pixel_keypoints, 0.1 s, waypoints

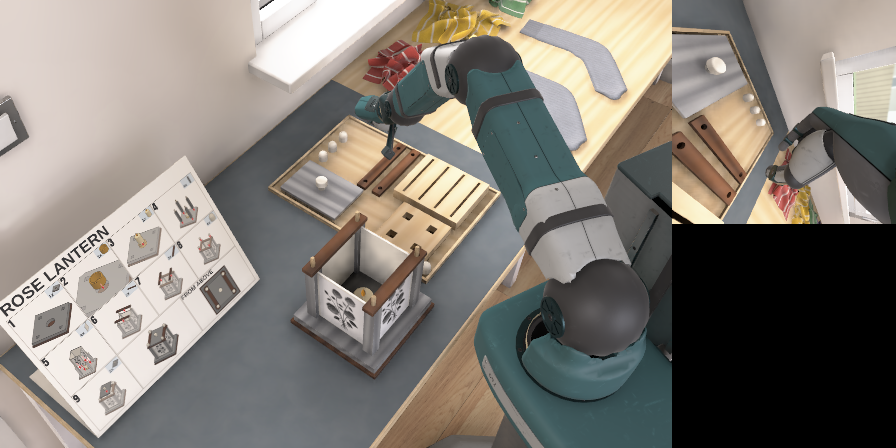R 100 -211 1549, 33 22 92, -79 -47 40, 16, tips 16 25 124, 15 69 126, 6 43 75. Base. Camera 1197, -1 -64 -77

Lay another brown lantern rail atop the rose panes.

R528354532549387530538378528t500500500i500499500m499500500
